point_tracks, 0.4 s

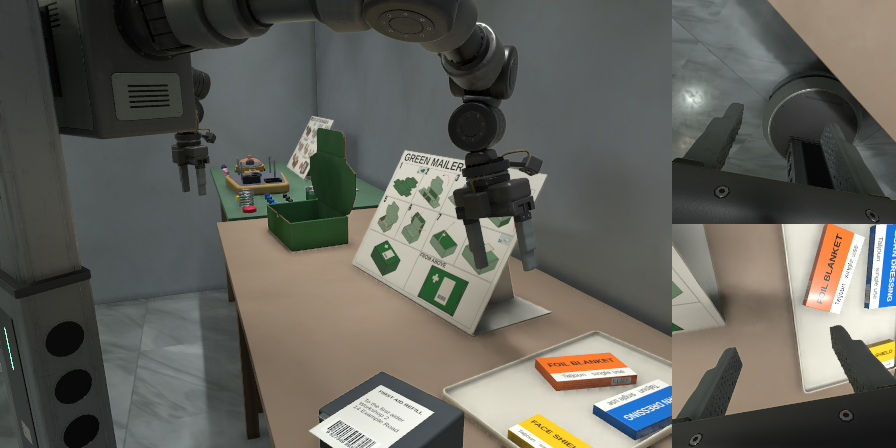R 256 57 782, 22 97 10, 54 -4 -84, 79. L -390 -95 1406, 3 96 27, 74 16 -66, 70. Base. Camera 1200, -2 -96 -26
0: (487.7, 183.3, 0.770)
1: (477.8, 259.5, 0.824)
2: (530.8, 260.9, 0.740)
10: (188.2, 144.4, 1.374)
11: (202.1, 190.2, 1.377)
12: (184.0, 186.4, 1.435)
base: (0.000, 0.000, 0.000)

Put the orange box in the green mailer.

0: (554.8, 224.8, 0.704)
1: (548.7, 291.6, 0.780)
2: (590.7, 315.3, 0.687)
10: (188.2, 144.5, 1.375)
11: (202.1, 190.2, 1.377)
12: (184.0, 186.5, 1.436)
